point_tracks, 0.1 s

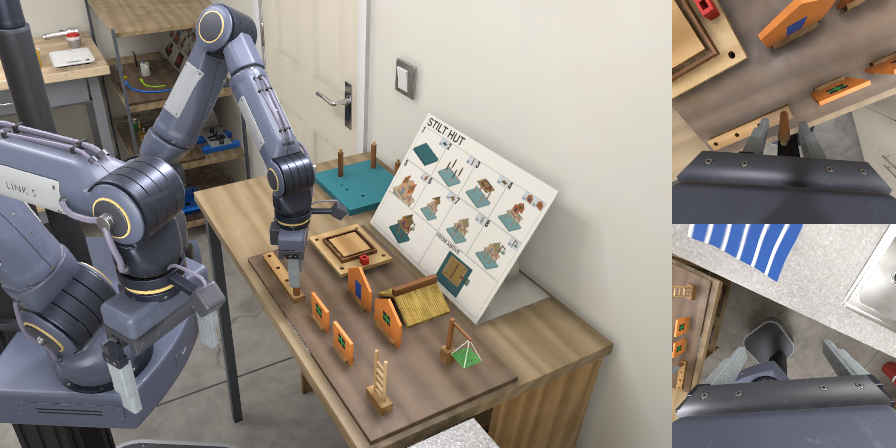R -189 165 717, 0 84 54, -55 45 -70, 110. L -80 99 1240, 0 84 54, -5 54 -84, 42. Base. Camera 827, 0 -84 -54
0: (154.4, 283.4, 0.652)
1: (210.1, 333.3, 0.762)
2: (126.9, 402.4, 0.671)
10: (292.6, 221.7, 1.175)
11: (293.3, 281.9, 1.214)
12: (296.6, 263.2, 1.266)
base: (0.000, 0.000, 0.000)

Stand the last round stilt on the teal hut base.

0: (154.0, 283.4, 0.652)
1: (209.8, 333.3, 0.762)
2: (126.6, 402.4, 0.671)
10: (292.1, 223.8, 1.178)
11: (293.0, 283.8, 1.217)
12: (296.2, 265.0, 1.269)
base: (0.000, 0.000, -0.001)
